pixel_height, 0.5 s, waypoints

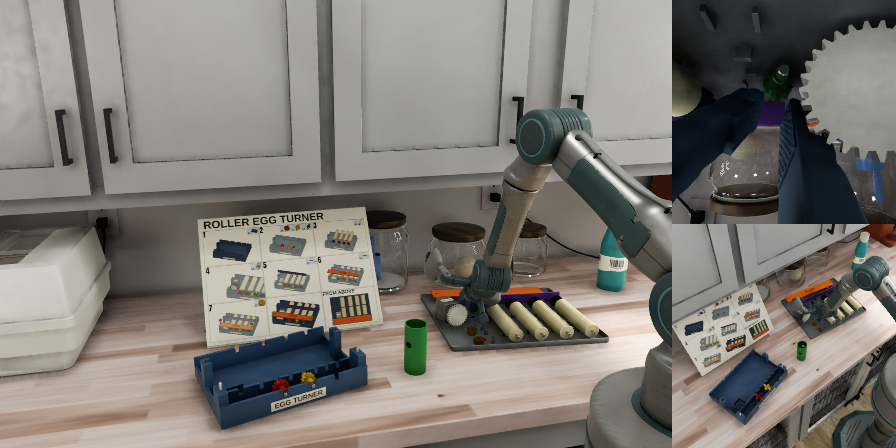R 340 608 1368, -7 63 78, -98 -21 8, 19. Base. Camera 648, -1 26 97, 100 2 0

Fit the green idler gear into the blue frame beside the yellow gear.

R462306030499500500500 B500500500
